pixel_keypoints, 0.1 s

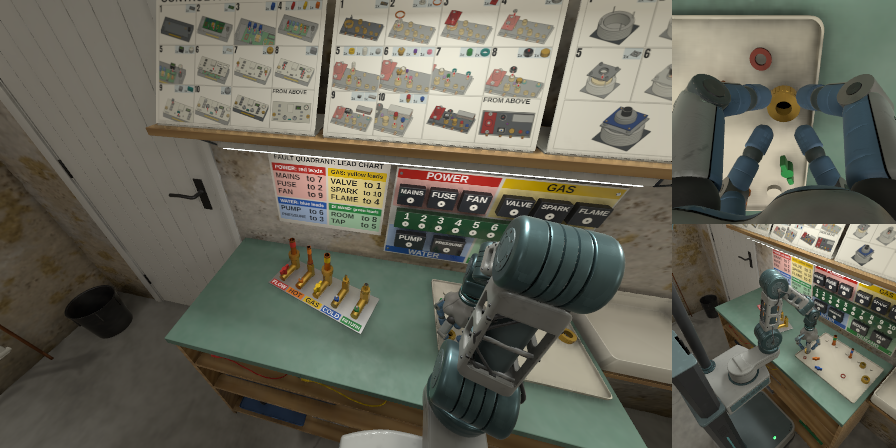R 348 317 716, 0 79 61, -53 -52 67, 39, tips 0 -29 157, 29 0 157, 0 29 157, -29 0 158. Base. Camera 735, 0 -79 -61

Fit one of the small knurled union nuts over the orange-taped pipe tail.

R627622503624671498605643507t500500501i500500501m500500501r500500500 B500500500
